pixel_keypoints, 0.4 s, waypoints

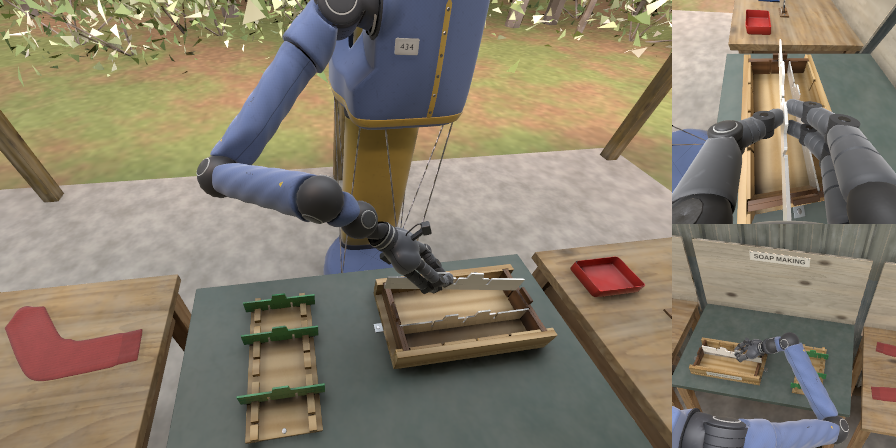R 246 121 752, 76 49 42, -3 68 -74, 0, tips 0 -10 176, 15 11 178, -15 11 177. Base. Camera 1605, 2 -70 -71

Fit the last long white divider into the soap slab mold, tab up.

R578554514607577523610587524t500517492i500487494m500488495 B500500500
